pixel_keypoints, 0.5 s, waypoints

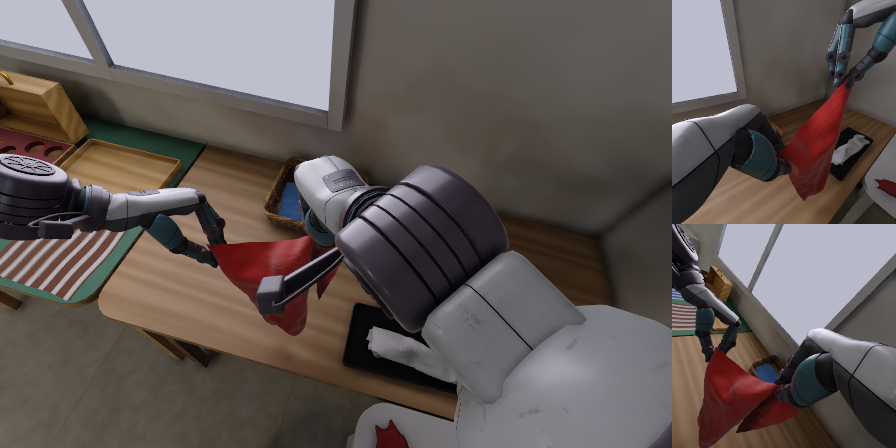R -23 7 456, -11 41 91, -28 -89 37, 0, tips 21 47 154, 30 63 155, 6 61 154. L -204 51 554, 43 72 54, -59 68 -44, 0, tips 20 -52 154, 31 -64 155, 7 -61 154. Base. Camera 777, 7 -58 -81

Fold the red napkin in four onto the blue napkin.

R491457527485535513484512520t502512496i499493497m500497498 L316449429360538467371522471t503483494i498513495m500503499 B500500500
